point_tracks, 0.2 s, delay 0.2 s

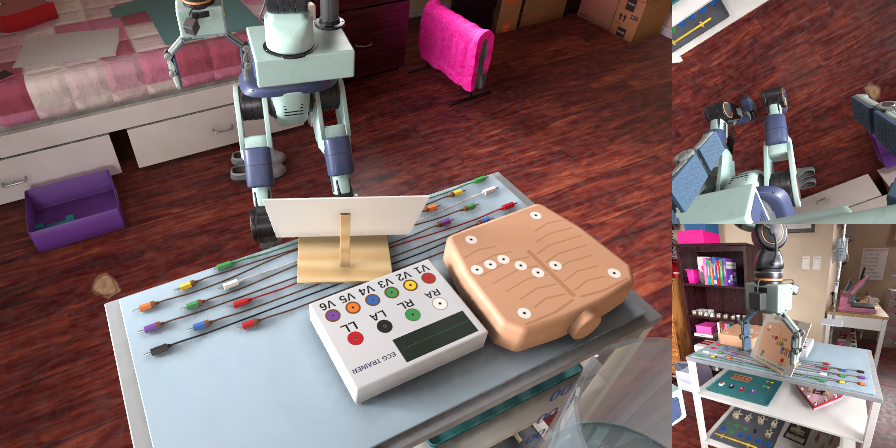R -281 -324 1208, 0 72 69, -97 16 -16, 138. Base. Camera 860, 0 -72 -69
0: (203.1, 30.6, 1.125)
1: (246.8, 77.8, 1.221)
2: (177.0, 85.8, 1.195)
base: (0.000, 0.000, 0.000)

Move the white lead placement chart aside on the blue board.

0: (202.3, 26.5, 1.119)
1: (246.3, 74.2, 1.215)
2: (176.2, 82.2, 1.189)
